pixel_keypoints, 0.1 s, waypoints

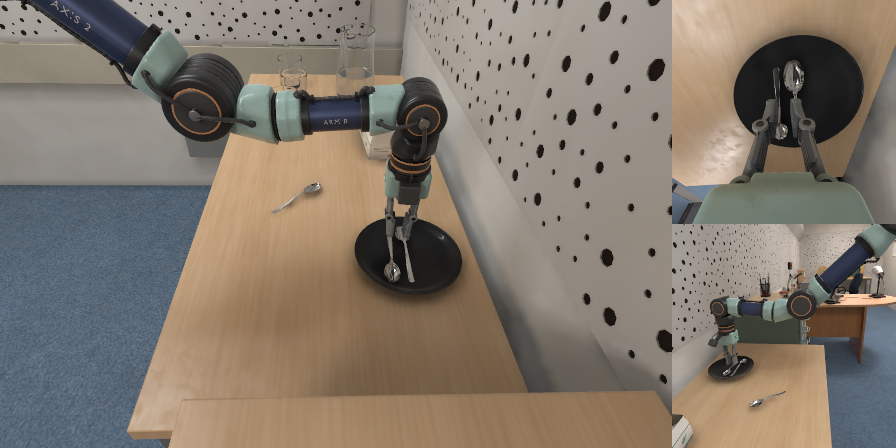R 116 6 716, -2 74 67, 100 5 -3, 17. Base. Camera 1274, 2 -74 -67

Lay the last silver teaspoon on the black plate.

R521389545504465547531475532 B500500500
